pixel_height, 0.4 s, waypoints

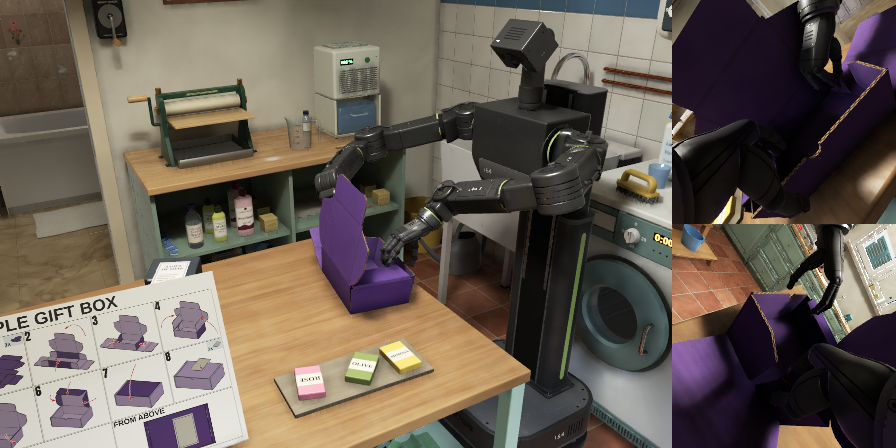R -7 727 1419, -21 97 -12, 49 0 -87, 0, tips 13 32 104, 18 41 105, 3 42 104, -10 40 101, -22 39 91. L 138 691 1307, -18 97 -17, 95 22 24, 61, tips 13 -2 104, 17 -76 105, 3 -75 106, -10 -77 102, -24 -77 91. Base. Camera 765, -1 41 91, 100 3 0

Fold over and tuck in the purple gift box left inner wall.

R339257031501499500500t503536478i496470480m500497498r500498499l500500500 L396264065509499489501t500500500i500500500m500499499r500500499l500501500 B500500500
